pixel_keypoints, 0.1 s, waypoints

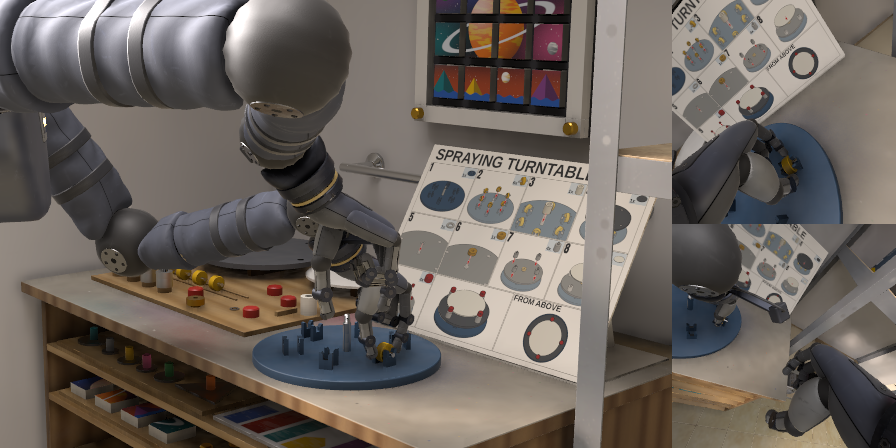R 23 88 1209, -1 98 19, 90 -7 43, 36, tips 15 12 124, 15 81 125, 6 44 74, -10 40 66, -21 39 60. L 62 161 1442, -1 98 19, -76 12 -64, 16, tips 16 -26 124, 16 -70 125, 6 -45 62, -10 -43 56, -22 -41 51. Base. Camera 461, 1 -98 -18

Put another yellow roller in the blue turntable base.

R521458500495621499542612501t500500500i500500500m500500499r500500500l500500500 L547549500535685499557676501t500505500i500498500m500502507r500504505l500501503 B500500500
